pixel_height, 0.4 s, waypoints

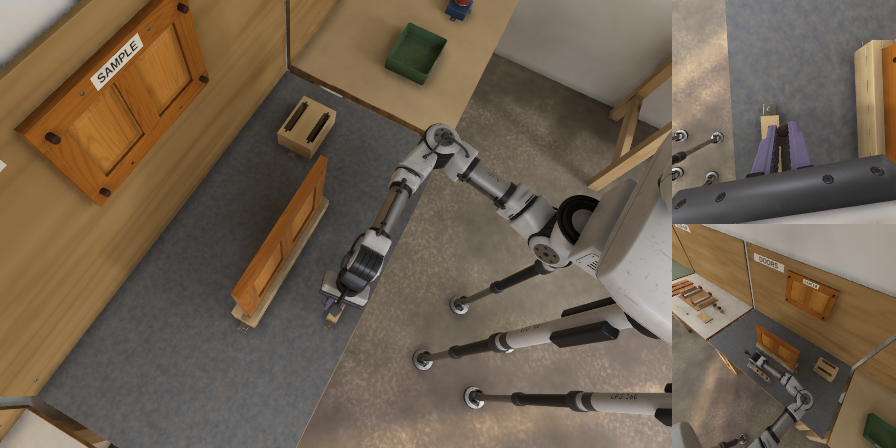R 86 1056 197, -25 94 -25, -93 -17 31, 14. Base. Camera 1143, 9 92 37, 100 -9 0

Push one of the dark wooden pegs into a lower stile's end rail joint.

R311302102530475533486 B500500500
